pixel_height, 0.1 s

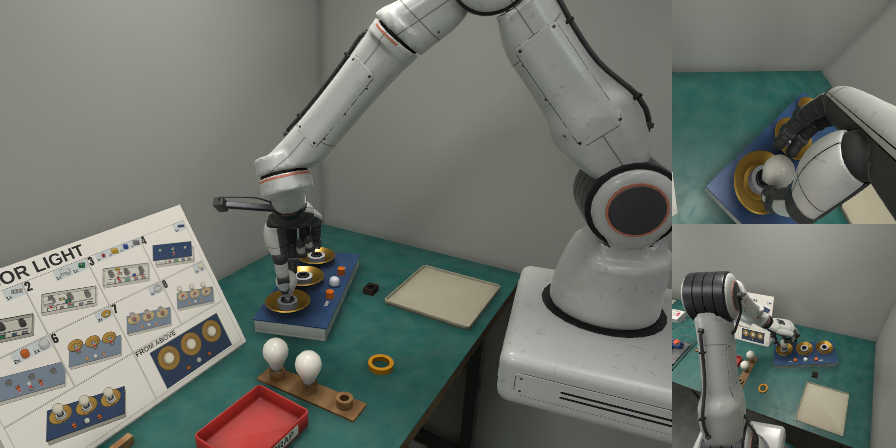R -112 488 927, 1 100 0, -3 0 100, 53, tips 21 29 176, 33 103 178, 8 103 178, -14 57 94, -30 56 84. Base. Camera 594, 0 37 93, 100 1 0

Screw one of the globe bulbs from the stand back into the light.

R284274107501452501491t500505500i500494500m501495500r500500499l500499501 B500500500
